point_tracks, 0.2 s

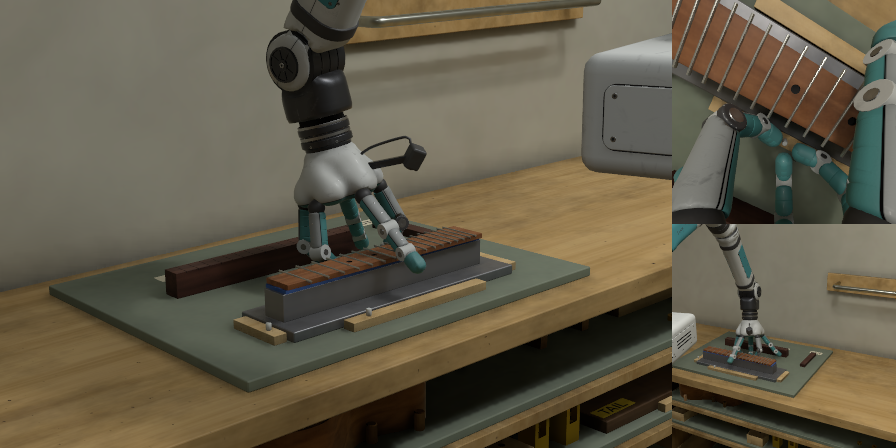R 29 54 1299, 25 95 17, -94 28 -21, 17, tips 0 -16 132, 111 -36 131, 10 13 133, -10 13 132, -109 -35 133. Base. Camera 415, -2 -97 -26
0: (333.8, 169.9, 1.279)
1: (374.5, 264.7, 1.303)
2: (344.7, 274.0, 1.295)
3: (0.000, -0.016, 0.132)
4: (0.111, -0.036, 0.131)
5: (0.010, 0.013, 0.133)
6: (-0.010, 0.013, 0.132)
7: (-0.109, -0.035, 0.133)
base: (0.000, 0.000, 0.000)

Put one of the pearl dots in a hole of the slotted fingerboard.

0: (334.6, 171.6, 1.279)
1: (374.8, 266.6, 1.303)
2: (345.7, 275.6, 1.295)
3: (0.000, -0.015, 0.131)
4: (0.112, -0.036, 0.130)
5: (0.009, 0.011, 0.132)
6: (-0.009, 0.012, 0.131)
7: (-0.113, -0.037, 0.129)
